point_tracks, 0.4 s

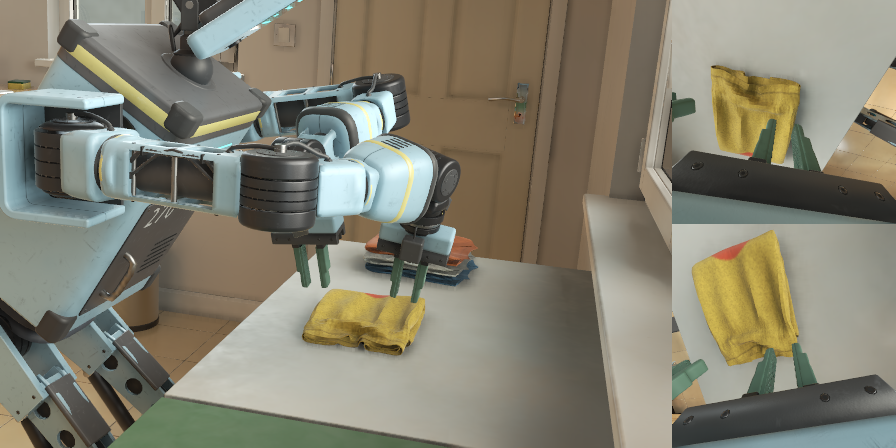R 111 108 1371, -14 88 46, 95 25 -18, 23. L -34 90 1407, 13 91 39, -95 0 31, 23. Base. Camera 524, 6 -97 -24
0: (418.0, 224.7, 1.316)
1: (391.3, 286.8, 1.375)
2: (417.5, 293.8, 1.367)
10: (304.0, 211.0, 1.360)
11: (302.3, 277.5, 1.414)
12: (326.7, 278.0, 1.401)
base: (0.000, 0.000, 0.000)

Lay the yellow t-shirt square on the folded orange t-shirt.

0: (418.0, 224.7, 1.316)
1: (391.4, 286.8, 1.375)
2: (417.5, 293.8, 1.367)
10: (304.0, 211.1, 1.360)
11: (302.3, 277.6, 1.414)
12: (326.7, 278.1, 1.401)
base: (-0.002, 0.008, 0.006)
